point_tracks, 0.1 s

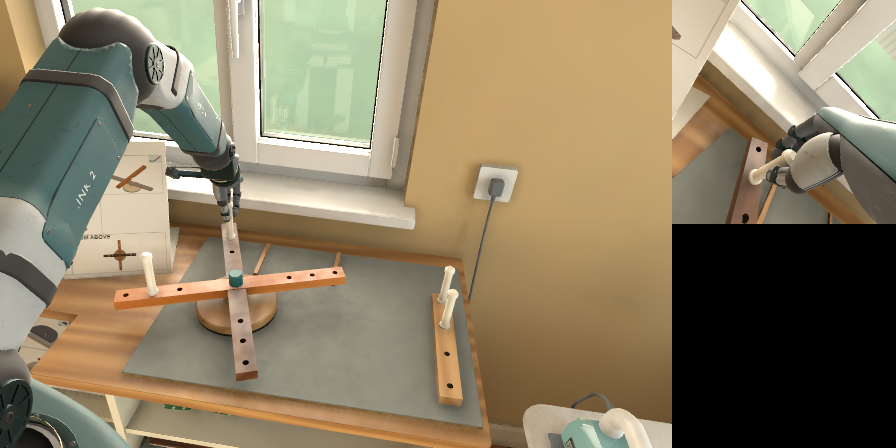R -240 -25 1047, -8 83 55, 11 -54 83, 9, tips 16 34 125, 24 59 125, 6 58 125. Base. Camera 706, 7 -84 -54
0: (225.2, 163.5, 0.981)
1: (225.9, 215.1, 1.035)
2: (229.8, 208.4, 1.059)
3: (0.016, 0.034, 0.125)
4: (0.024, 0.059, 0.125)
5: (0.006, 0.058, 0.125)
base: (0.000, 0.000, 0.000)

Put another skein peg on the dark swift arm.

0: (225.3, 166.1, 0.985)
1: (226.6, 216.4, 1.042)
2: (229.3, 211.7, 1.059)
3: (0.016, 0.040, 0.123)
4: (0.023, 0.056, 0.125)
5: (0.007, 0.054, 0.124)
